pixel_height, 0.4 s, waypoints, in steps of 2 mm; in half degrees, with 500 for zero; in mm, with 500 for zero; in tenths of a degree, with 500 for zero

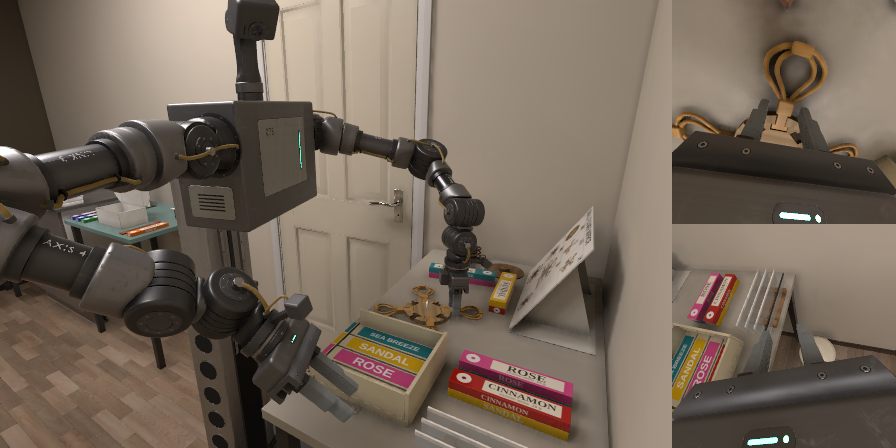R -1 374 405, 76 64 -15, -19 0 -98, 36. L 323 560 944, 0 100 0, -11 0 -99, 42. Base. Camera 1423, -1 30 95, 100 4 0

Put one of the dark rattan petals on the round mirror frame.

R344397525 L457283455500431500500 B500500500
